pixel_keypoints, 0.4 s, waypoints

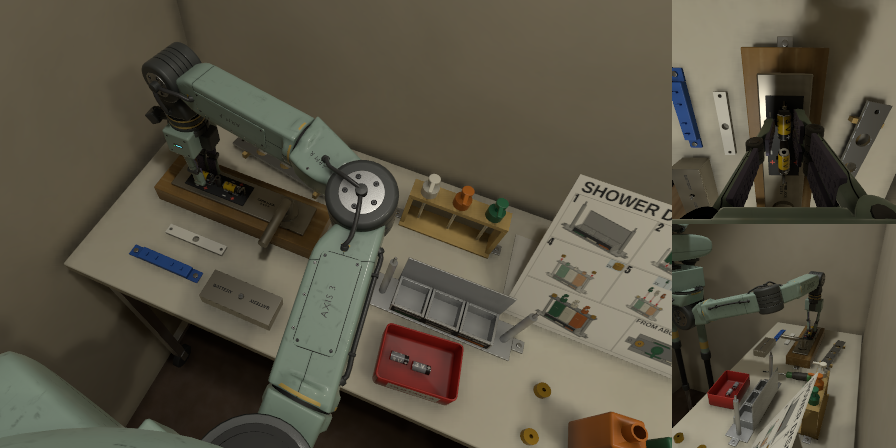R -267 -106 878, -7 52 85, 37 -78 50, 23. Base. Camera 797, 7 -52 -85

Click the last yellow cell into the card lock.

R354351488
